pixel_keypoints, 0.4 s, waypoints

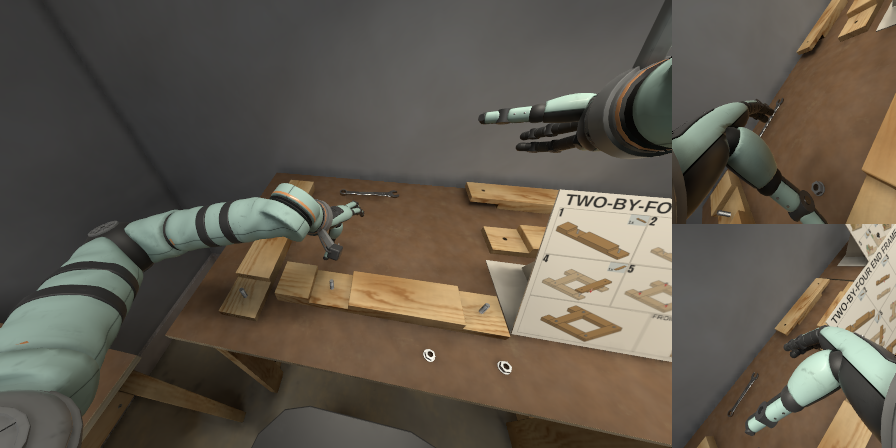R 222 -121 287, -45 -26 86, 87 8 48, 81, tips 13 -10 103, 18 89 104, 3 90 105. L 20 28 516, 14 61 78, -57 69 -44, 81, tips 13 29 92, 18 -108 92, 4 -108 93. Base. Camera 506, -3 -71 -71

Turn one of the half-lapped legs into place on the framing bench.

R832337502 L527505398529589393539527424t500499501i500502502m500501501 B500500500
